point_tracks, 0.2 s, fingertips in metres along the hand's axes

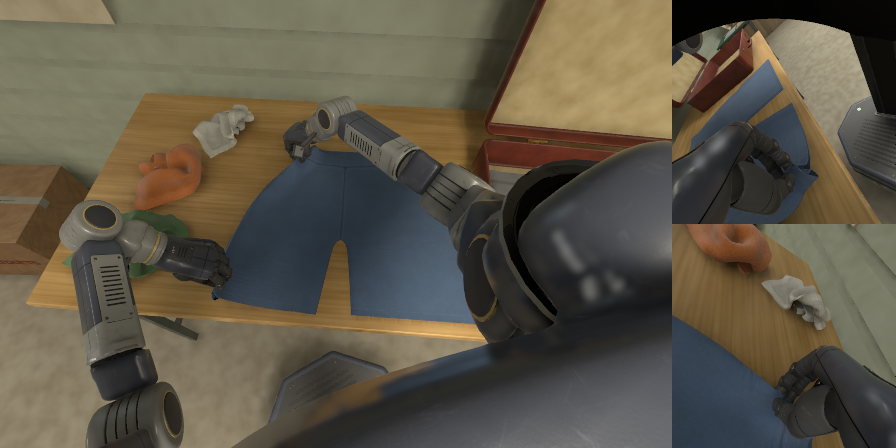R -96 -180 862, 1 46 89, -81 -52 28, 0, tips 17 45 122, 21 59 125, 4 58 125, -13 53 122, -27 55 109. L -253 121 649, 7 49 87, -100 -1 8, 0, tips 17 -46 121, 21 -60 126, 5 -56 125, -13 -52 122, -27 -53 109. Base. Head -29 60. Camera 1500, 0 -49 -87
0: (294.7, 125.7, 0.756)
1: (302.9, 159.5, 0.859)
2: (297.2, 156.2, 0.865)
3 thumb: (0.017, 0.045, 0.122)
4 index: (0.021, 0.059, 0.125)
5 middle: (0.004, 0.058, 0.125)
6 ring: (-0.013, 0.053, 0.122)
7 little: (-0.027, 0.055, 0.109)
10: (185.1, 258.4, 0.545)
11: (208.3, 281.1, 0.650)
12: (217.6, 281.3, 0.649)
13 thumb: (0.017, -0.046, 0.121)
14 index: (0.021, -0.060, 0.126)
15 middle: (0.005, -0.056, 0.125)
16 ring: (-0.013, -0.052, 0.122)
17 little: (-0.027, -0.053, 0.109)
base: (0.000, 0.000, 0.000)
head: (-0.497, 1.051)

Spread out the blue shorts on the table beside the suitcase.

0: (297.4, 122.7, 0.745)
1: (305.3, 156.7, 0.850)
2: (299.5, 153.3, 0.855)
3 thumb: (0.018, 0.064, 0.112)
4 index: (0.020, 0.044, 0.119)
5 middle: (0.004, 0.051, 0.122)
7 little: (-0.028, 0.056, 0.109)
10: (185.4, 253.2, 0.525)
11: (211.5, 277.6, 0.630)
12: (221.0, 277.7, 0.627)
13 thumb: (0.019, -0.064, 0.112)
14 index: (0.020, -0.042, 0.118)
15 middle: (0.005, -0.049, 0.121)
16 ring: (-0.012, -0.052, 0.121)
head: (-0.496, 1.052)
